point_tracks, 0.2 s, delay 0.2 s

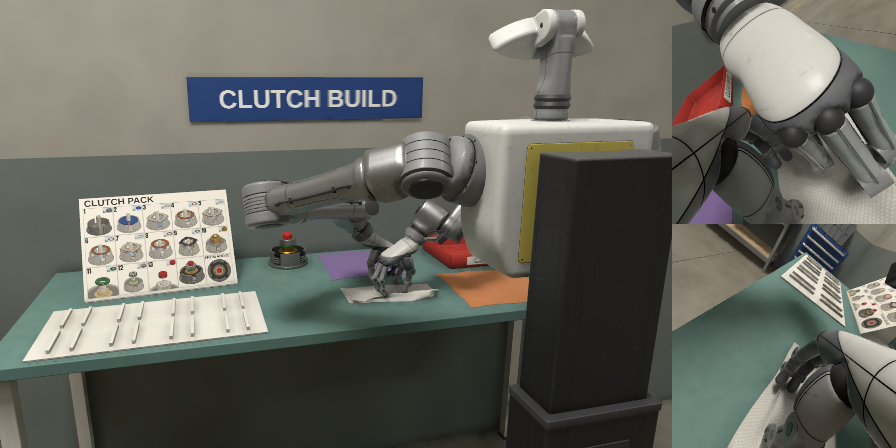R 164 184 1445, 1 97 25, -97 7 -23, 45, tips 14 20 134, 26 81 135, 7 82 135, -11 44 71. L 144 164 1522, 1 97 25, -97 7 -23, 46, tips 14 -20 134, 25 -82 135, 7 -82 135, -11 -43 72. Base. Camera 564, 0 -97 -25
0: (394.6, 247.9, 1.415)
1: (404.7, 287.9, 1.452)
2: (382.6, 290.2, 1.437)
3: (0.014, 0.020, 0.134)
4: (0.026, 0.081, 0.135)
5: (0.007, 0.082, 0.135)
6: (-0.011, 0.044, 0.071)
10: (384.4, 239.7, 1.492)
11: (373.3, 280.0, 1.515)
12: (394.5, 277.9, 1.530)
13: (0.014, -0.020, 0.134)
14: (0.025, -0.082, 0.135)
15: (0.007, -0.082, 0.135)
16: (-0.011, -0.043, 0.072)
base: (0.000, 0.000, 0.000)

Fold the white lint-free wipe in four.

0: (394.4, 251.3, 1.417)
1: (404.5, 291.1, 1.455)
2: (382.4, 293.4, 1.440)
3: (0.014, 0.021, 0.134)
5: (0.007, 0.081, 0.135)
6: (-0.011, 0.043, 0.071)
10: (384.2, 242.9, 1.495)
11: (373.0, 283.1, 1.517)
12: (394.2, 281.0, 1.532)
16: (-0.011, -0.043, 0.071)
